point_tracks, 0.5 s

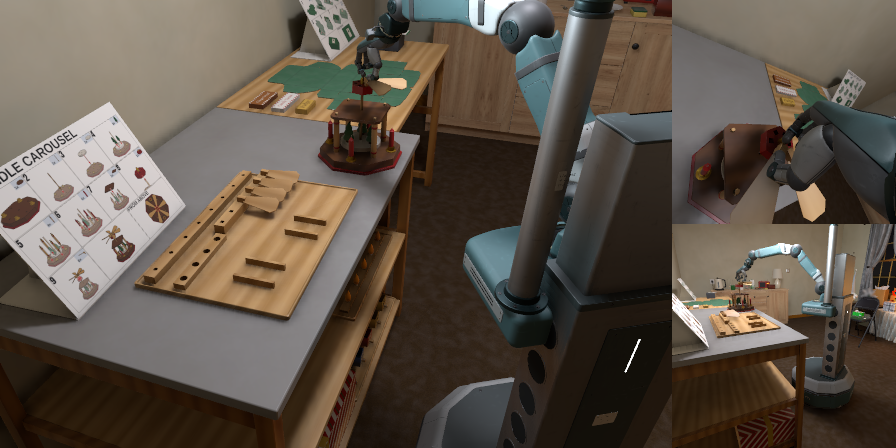R 83 -387 1448, -4 85 52, -48 -47 74, 8, tips 19 30 107, 18 62 108, 7 45 63. Base. Camera 1486, -1 -83 -56
0: (369.1, 32.4, 1.385)
1: (368.7, 80.2, 1.438)
2: (363.2, 77.3, 1.458)
3: (0.019, 0.030, 0.107)
4: (0.018, 0.062, 0.108)
5: (0.007, 0.045, 0.063)
base: (0.000, 0.000, 0.000)

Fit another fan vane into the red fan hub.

0: (372.6, 29.6, 1.372)
1: (373.1, 78.5, 1.420)
2: (365.5, 74.6, 1.448)
3: (0.017, 0.024, 0.107)
4: (0.017, 0.070, 0.107)
5: (0.007, 0.044, 0.072)
